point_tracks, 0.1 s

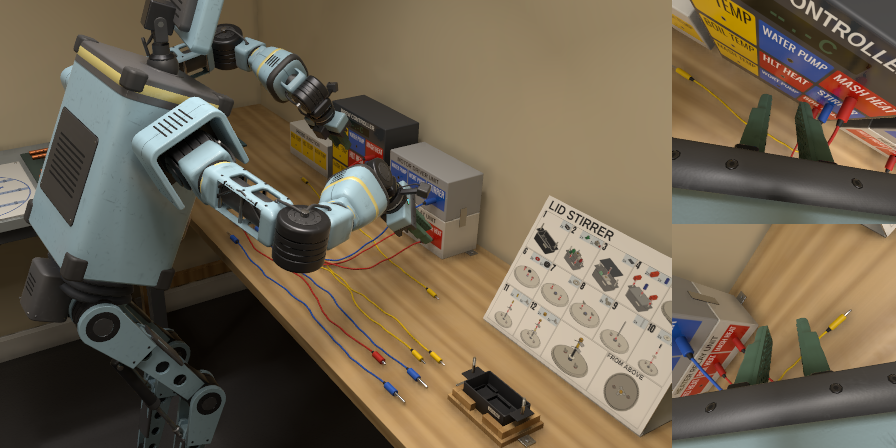R 200 18 1732, 61 54 57, -4 75 -66, 26. L 16 -218 2082, 39 50 78, 77 29 -57, 26. Base. Camera 970, 0 -88 -47
0: (394.0, 201.2, 1.663)
1: (424.2, 223.5, 1.747)
2: (425.0, 239.1, 1.717)
10: (323.1, 114.8, 1.989)
11: (347.4, 143.8, 2.069)
12: (334.3, 139.9, 2.095)
base: (0.000, 0.000, 0.000)

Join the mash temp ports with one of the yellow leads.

0: (397.9, 199.9, 1.672)
1: (431.0, 227.1, 1.743)
2: (429.3, 241.5, 1.710)
10: (320.1, 116.7, 2.010)
11: (341.6, 144.0, 2.099)
12: (327.1, 141.0, 2.120)
